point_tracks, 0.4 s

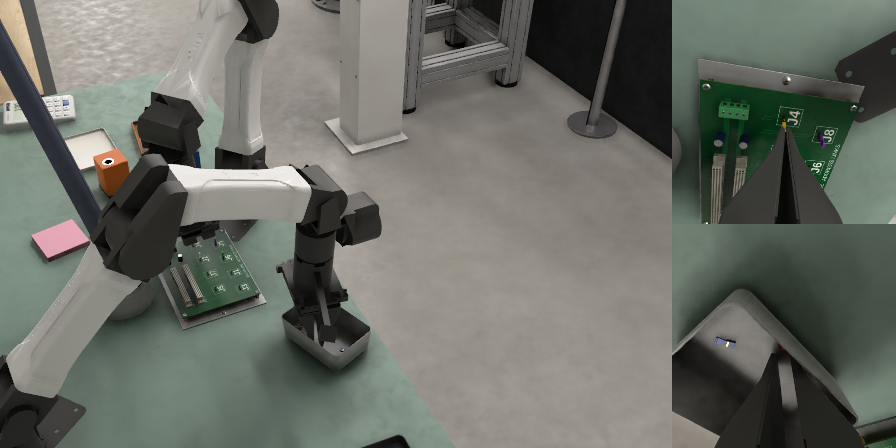R -29 175 1211, -8 75 65, -95 14 -28, 11. L -246 16 1359, 8 75 66, 90 -34 27, 1. Camera 916, 0 -78 -63
0: (321.1, 283.0, 1.133)
1: (325.6, 337.4, 1.215)
2: (305.6, 341.2, 1.207)
10: (174.3, 176.5, 1.280)
11: (195.5, 230.1, 1.362)
12: (183.5, 234.4, 1.356)

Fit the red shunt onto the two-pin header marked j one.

0: (321.0, 283.0, 1.133)
1: (322.1, 338.0, 1.214)
2: (309.1, 340.5, 1.208)
10: (174.3, 176.4, 1.280)
11: (195.1, 230.2, 1.362)
12: (183.8, 234.2, 1.356)
